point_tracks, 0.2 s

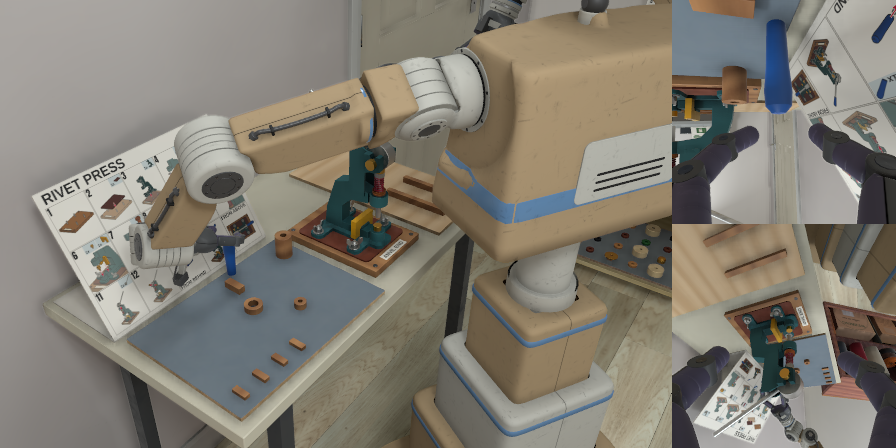R 275 -289 1375, -38 87 31, 52 48 -71, 89, tips 0 -53 146, 0 53 146. L -219 18 1296, 34 -6 94, -92 -22 32, 40, tips 0 28 146, 0 -29 147. Base. Camera 853, 0 -83 -56
0: (494.8, 26.9, 1.339)
1: (451.2, 74.5, 1.414)
2: (486.2, 91.8, 1.336)
3: (0.000, -0.053, 0.146)
4: (0.000, 0.053, 0.146)
10: (188.7, 237.0, 1.183)
11: (209.0, 229.0, 1.306)
12: (236.0, 235.9, 1.286)
13: (0.000, 0.028, 0.146)
14: (0.000, -0.029, 0.147)
base: (0.000, 0.000, 0.000)

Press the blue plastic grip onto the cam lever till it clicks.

0: (494.7, 26.9, 1.339)
1: (451.1, 74.4, 1.415)
2: (486.1, 91.8, 1.336)
10: (190.9, 239.1, 1.186)
11: (210.1, 230.1, 1.309)
12: (237.5, 236.7, 1.290)
